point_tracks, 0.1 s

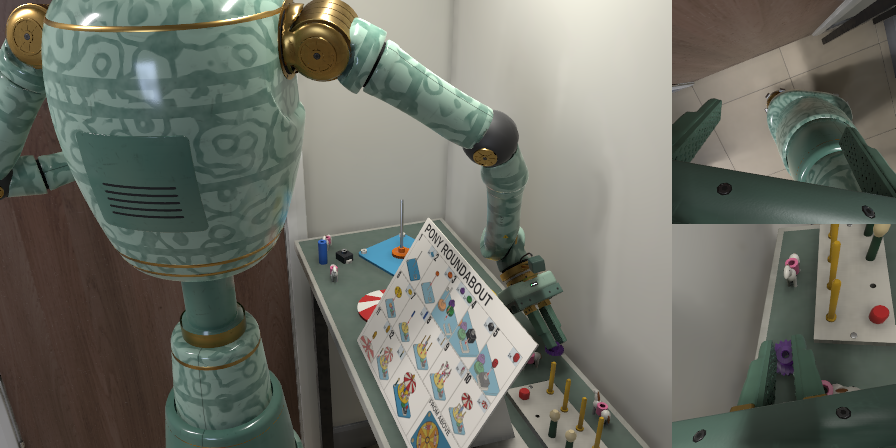R 410 217 1282, 40 87 -28, -86 26 -43, 16. L -385 -2 1543, 11 77 62, 94 12 -31, 110. Base. Camera 866, -4 -89 -46
0: (522.8, 281.3, 1.317)
1: (560.4, 335.4, 1.290)
2: (546.6, 341.7, 1.275)
10: (149.9, 178.6, 1.468)
11: (189.9, 225.4, 1.523)
12: (139.8, 218.6, 1.563)
base: (0.000, 0.000, 0.000)

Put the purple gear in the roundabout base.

0: (503.7, 266.6, 1.354)
1: (541.1, 317.9, 1.320)
2: (530.6, 322.6, 1.308)
10: (149.9, 178.6, 1.468)
11: (189.8, 225.4, 1.523)
12: (139.8, 218.7, 1.563)
